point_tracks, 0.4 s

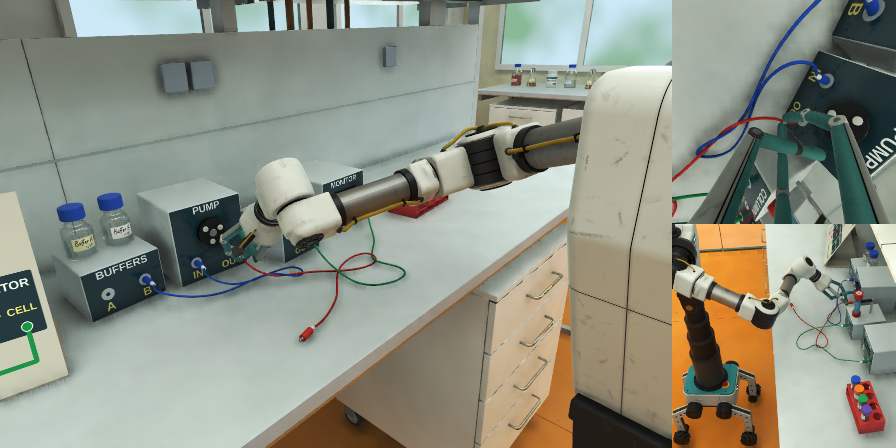R -196 71 968, -39 45 80, -44 -86 26, 33, tips 0 54 154, 7 -1 195, -7 1 196. Camera 476, -4 -92 -38
0: (256.8, 231.9, 0.871)
1: (247.2, 267.5, 0.961)
2: (237.5, 245.7, 0.975)
3: (0.000, 0.054, 0.154)
4: (0.007, -0.001, 0.195)
5: (-0.007, 0.001, 0.196)

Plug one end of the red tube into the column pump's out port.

0: (253.4, 230.7, 0.879)
1: (244.5, 264.9, 0.970)
2: (235.6, 244.1, 0.983)
4: (-0.005, -0.001, 0.191)
5: (0.005, -0.002, 0.192)
